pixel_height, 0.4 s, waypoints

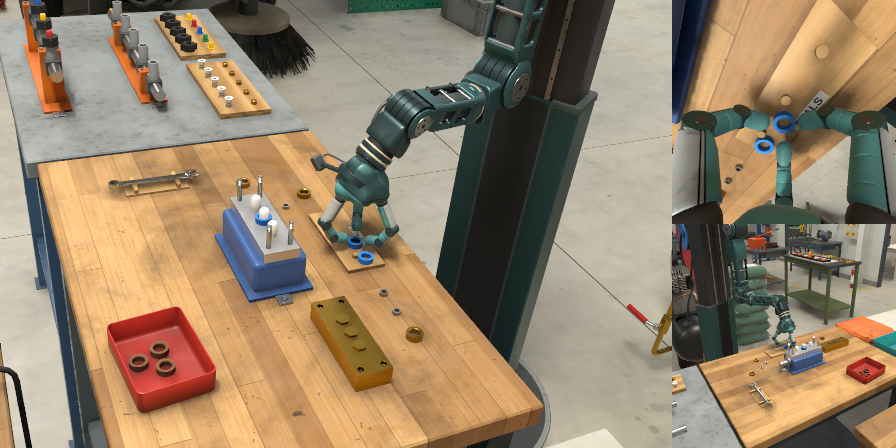R 104 785 1141, 0 100 0, 89 0 46, 36, tips 0 -26 136, 23 13 136, -23 13 136. Base. Camera 807, 5 55 83, 100 -9 0

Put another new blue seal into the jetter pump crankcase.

R354244008i500500500m500500500 B500500500
